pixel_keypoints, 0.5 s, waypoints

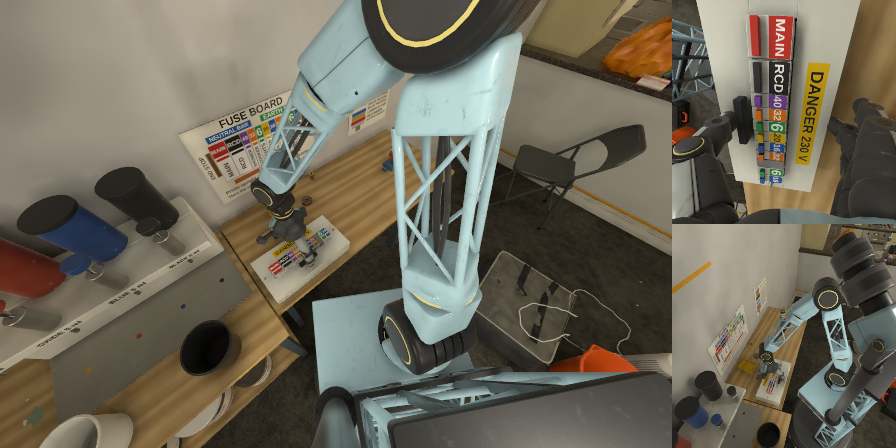R -133 80 766, 8 62 78, -65 -56 51, 118, tips 0 -73 176, 30 98 176, 0 68 178, -30 98 176. Camera 757, 0 -55 -83

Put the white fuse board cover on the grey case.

R452502505471551508451518501t500499500i500500500m500501500r500500500
